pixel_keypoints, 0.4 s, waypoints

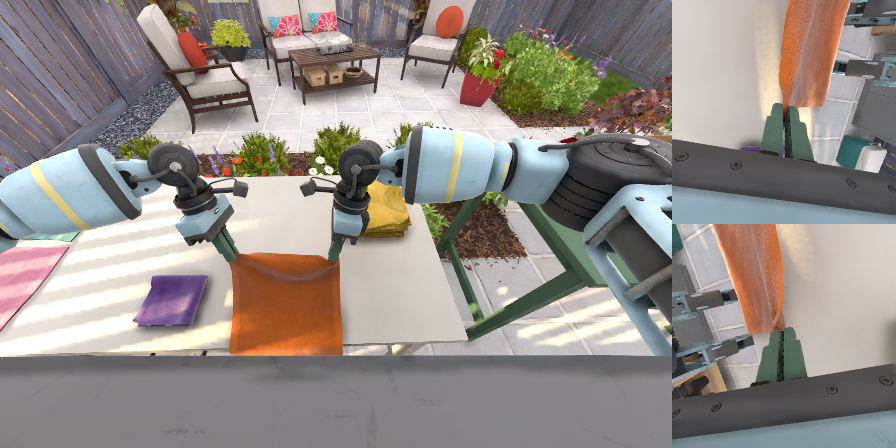R -5 65 502, -24 81 53, -1 -55 84, 3. L -230 67 503, 24 82 52, -2 54 -84, 5. Base. Head 0 52. Camera 1363, 0 -62 -78

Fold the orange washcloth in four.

R510462586497531587497518591 L377463586403529597405521582 E501500
